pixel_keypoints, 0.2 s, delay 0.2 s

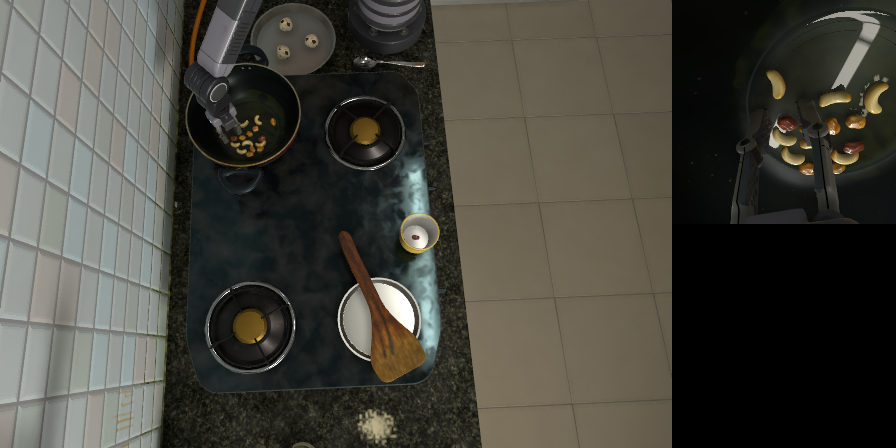R -232 -200 1033, -1 26 96, 79 -59 17, 22. Camera 1083, 0 -27 -96

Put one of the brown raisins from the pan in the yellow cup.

R383323500390370501400360499
